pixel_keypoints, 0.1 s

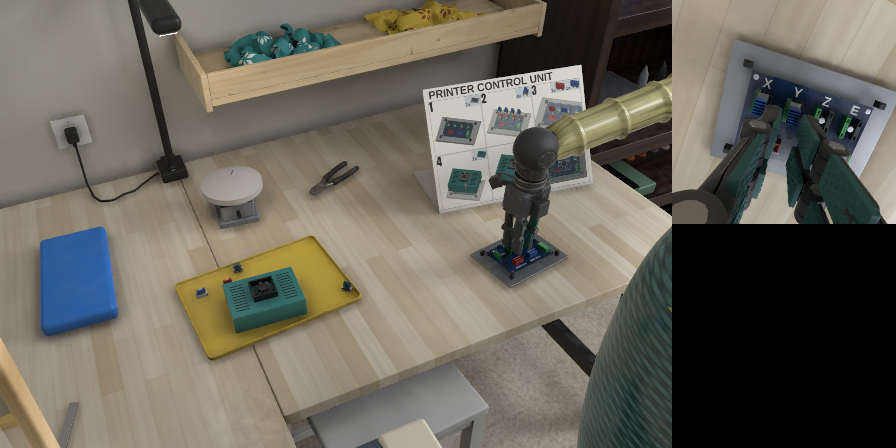R 394 35 1378, 3 78 63, 85 -35 40, 17. Camera 958, -4 -78 -62

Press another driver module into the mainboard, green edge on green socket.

R679451485661523487675511490
